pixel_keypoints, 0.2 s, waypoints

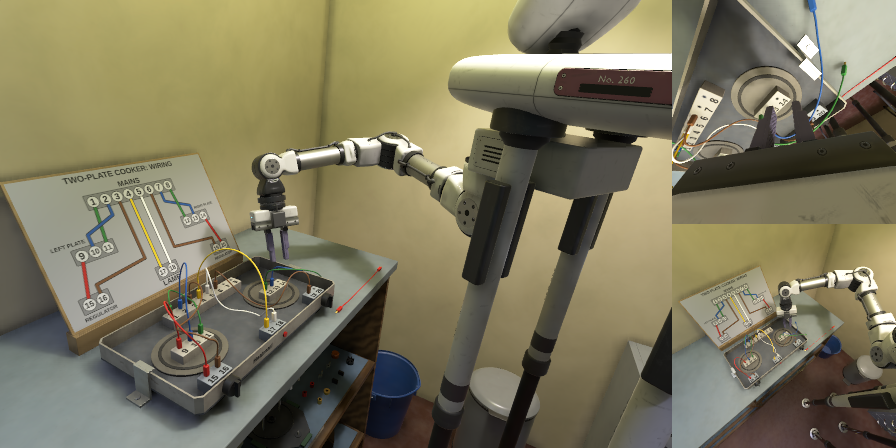R -144 80 972, 11 99 12, 90 -15 41, 23. Base. Camera 539, 9 -93 -35

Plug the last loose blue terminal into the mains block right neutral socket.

R451475480444542514460538511 B500500500
